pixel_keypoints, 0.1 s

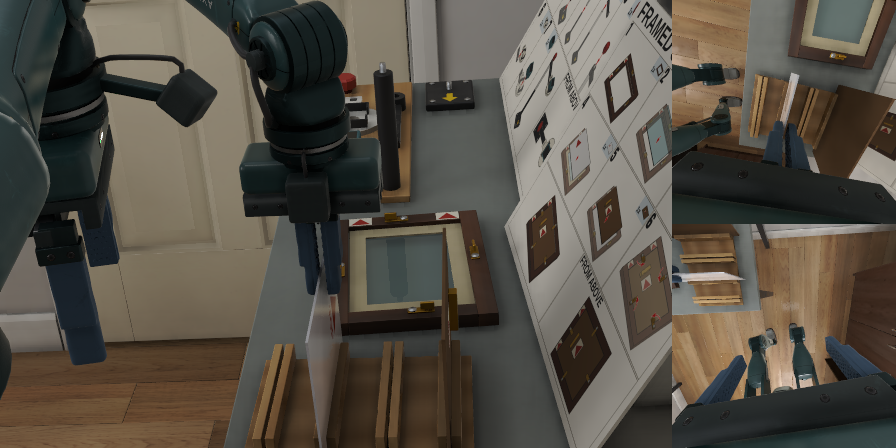R -157 44 718, 9 88 47, 11 46 -88, 110. L -11 46 952, 9 88 47, 99 -3 -12, 6. Base. Camera 1415, -9 -88 -47

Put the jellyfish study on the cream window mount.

L473390500498577500475578500
